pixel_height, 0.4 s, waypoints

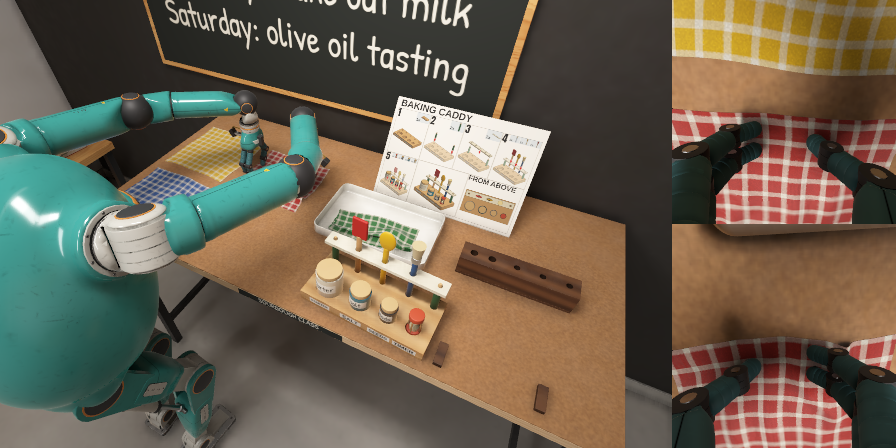R -94 811 974, 0 100 0, -46 0 -89, 44, tips 0 -31 145, 12 30 146, -12 30 146. L -267 811 1070, 0 100 0, 47 0 88, 43, tips 0 31 146, 12 -29 146, -12 -29 146. Base. Camera 828, 0 71 70, 100 0 0

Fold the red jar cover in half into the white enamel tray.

R306185011501500499481t500505500i500495500m500495500 L257167012500500500491t500495500i500504501m500504501
